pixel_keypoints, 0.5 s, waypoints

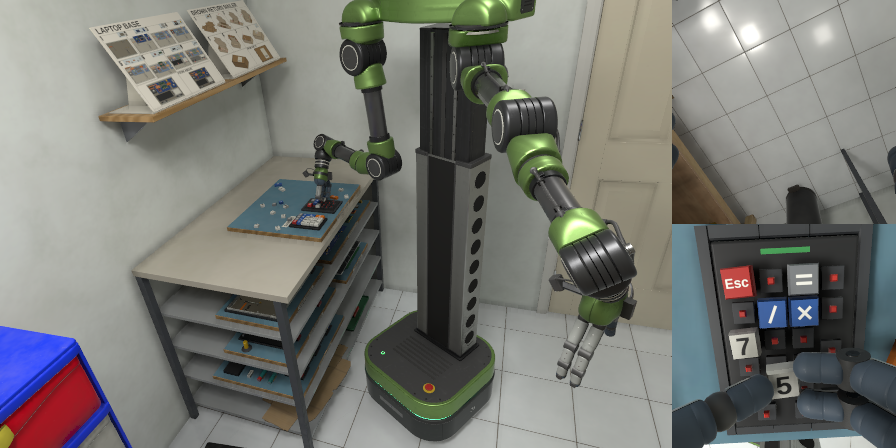R -54 -104 1914, 6 85 53, 31 -52 80, 11, tips 0 -14 129, 12 14 131, -12 14 130. L 439 219 769, 10 86 50, 77 -38 51, 126, tips 0 75 145, 12 -74 147, -12 -74 147. Base. Camera 906, -10 -86 -49

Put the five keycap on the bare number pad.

R484425501486465501488462496t500502499i500497499m500497499 L766607500 B500500500
